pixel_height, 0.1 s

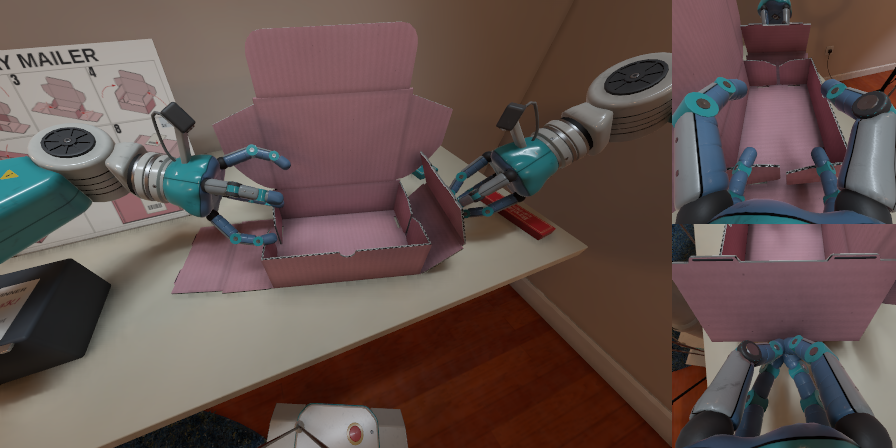R 178 242 265, -74 67 -8, 41 54 74, 0, tips 0 -5 123, 5 0 123, 0 5 123, -5 0 124. L -91 200 240, 95 31 3, 24 -67 -70, 89, tips 0 51 123, 51 0 123, 0 -51 123, -51 0 123. Base. Head 2 46. Camera 312, -2 72 69, 100 3 0

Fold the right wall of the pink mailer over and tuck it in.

R450205070500500500500t500522481i467500468m500467469r534500467 L275206102499500500510t500500500i501500500m500490499r482500497 B500500500
